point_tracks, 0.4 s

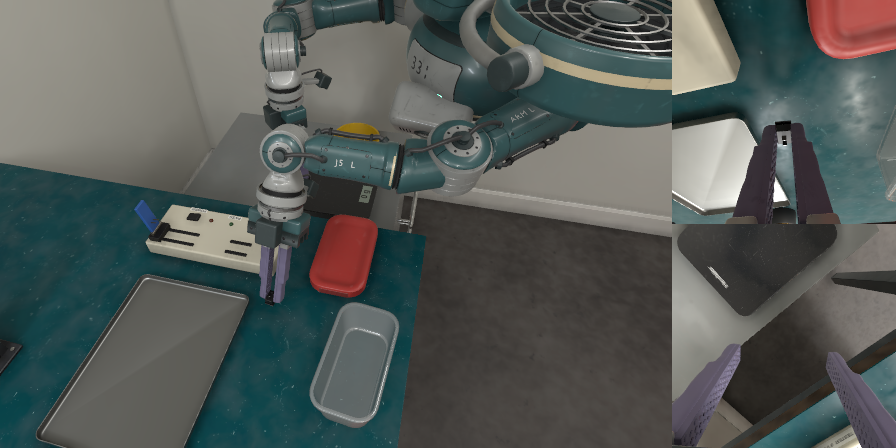R -87 -129 855, 2 67 74, 52 63 -58, 80. L -99 105 652, -14 90 42, 93 27 -26, 12. Camera 600, -2 -67 -74
0: (286.4, 108.8, 0.766)
1: (281.6, 147.1, 0.884)
2: (304.0, 173.8, 0.826)
10: (278.1, 221.1, 0.602)
11: (280.6, 293.7, 0.648)
12: (262.2, 287.2, 0.657)

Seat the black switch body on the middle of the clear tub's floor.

0: (286.6, 109.0, 0.765)
1: (281.8, 147.3, 0.883)
2: (304.3, 174.0, 0.826)
10: (311.5, 218.5, 0.533)
11: (311.7, 299.8, 0.579)
12: (291.9, 293.5, 0.586)
